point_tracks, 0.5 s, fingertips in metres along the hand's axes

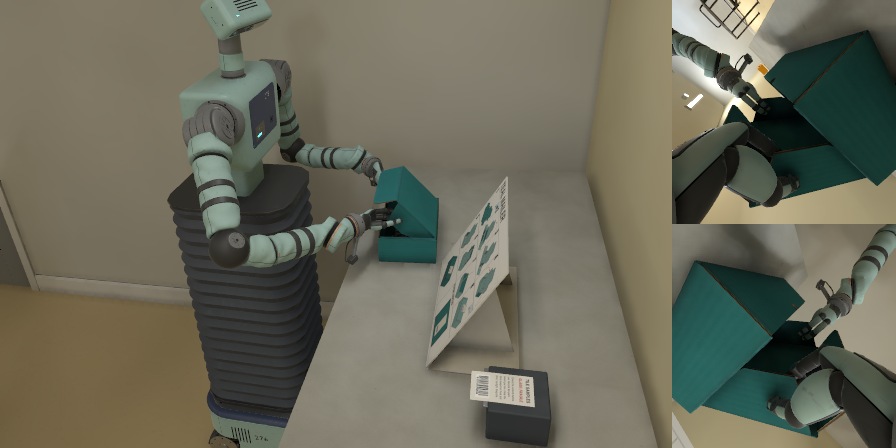R 167 -14 1614, 100 -2 -4, 2 -50 87, 0, tips 14 33 103, 17 46 104, 4 46 104. L 206 -122 1794, 94 14 -30, 33 -48 81, 0, tips 12 -32 103, 17 -41 103, 4 -43 102. Base. Camera 922, -7 -87 -49
0: (352.5, 218.7, 1.619)
1: (397.9, 219.8, 1.605)
2: (397.4, 216.0, 1.623)
3 thumb: (0.014, 0.033, 0.103)
4 index: (0.017, 0.046, 0.104)
5 middle: (0.004, 0.046, 0.104)
10: (365.7, 177.1, 1.830)
11: (405.4, 180.3, 1.802)
12: (403.8, 183.2, 1.786)
13 thumb: (0.012, -0.032, 0.103)
14 index: (0.017, -0.041, 0.103)
15 middle: (0.004, -0.043, 0.102)
base: (0.000, 0.000, 0.000)

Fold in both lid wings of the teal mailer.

0: (352.7, 218.6, 1.619)
1: (398.3, 221.2, 1.598)
2: (397.4, 214.4, 1.630)
3 thumb: (0.013, 0.023, 0.104)
4 index: (0.017, 0.054, 0.105)
5 middle: (0.004, 0.055, 0.105)
10: (365.7, 177.6, 1.830)
11: (405.4, 180.9, 1.802)
12: (403.8, 183.8, 1.786)
13 thumb: (0.015, -0.051, 0.095)
14 index: (0.016, -0.026, 0.095)
15 middle: (0.004, -0.041, 0.101)
